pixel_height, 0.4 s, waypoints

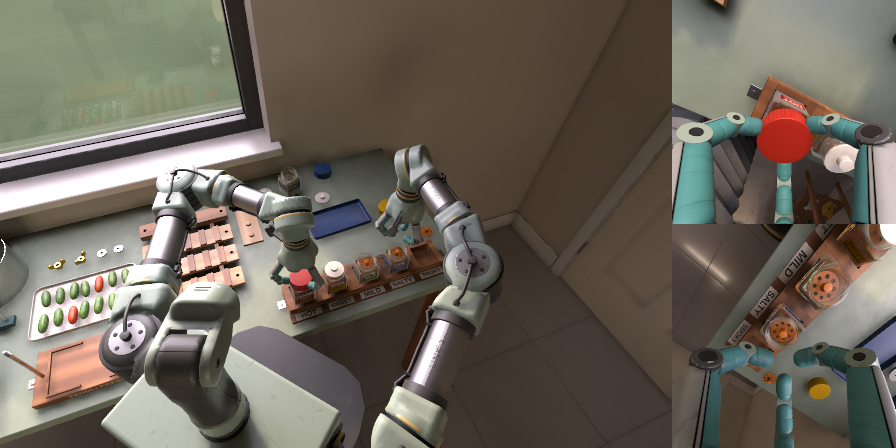R 173 790 633, 1 100 0, -55 1 84, 25, tips 0 -21 132, 17 10 132, -18 10 132. L -81 829 528, 0 100 0, 19 0 98, 52, tips 0 34 139, 29 -17 136, -30 -17 137. Base. Camera 929, 1 76 65, 100 -1 0

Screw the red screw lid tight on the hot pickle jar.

R400234139t500501500i500500500m500500500 L300277099499610500485t500484494i480512490m520511490 B500500500
